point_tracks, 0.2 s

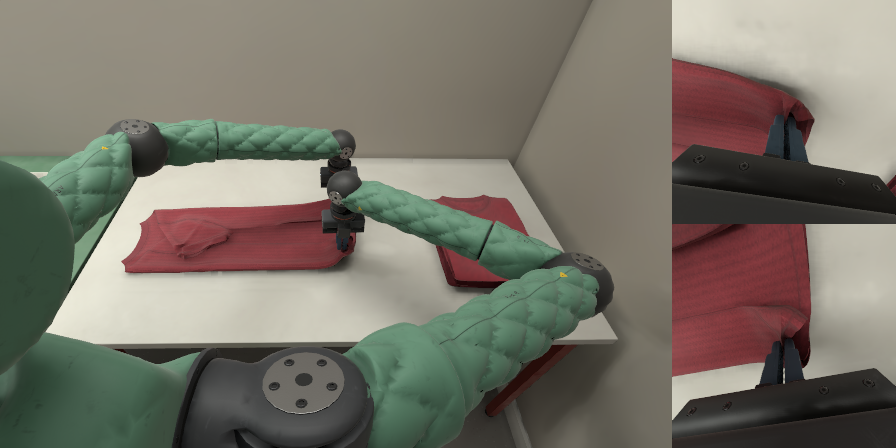R 16 59 1003, -2 70 72, 100 -3 6, 5. L 5 -76 1133, -3 70 72, 100 -2 6, 4. Base. Camera 1625, 2 -70 -72
0: (342.4, 213.7, 0.917)
1: (336.4, 243.7, 1.002)
2: (345.0, 243.4, 1.004)
10: (337.9, 169.6, 1.047)
11: (340.3, 199.4, 1.134)
12: (333.0, 199.5, 1.133)
base: (0.000, 0.000, 0.000)

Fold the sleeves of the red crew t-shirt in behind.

0: (343.5, 215.3, 0.922)
1: (338.3, 245.1, 1.008)
2: (345.2, 244.9, 1.009)
10: (338.9, 171.7, 1.052)
11: (340.6, 201.2, 1.139)
12: (334.5, 201.3, 1.138)
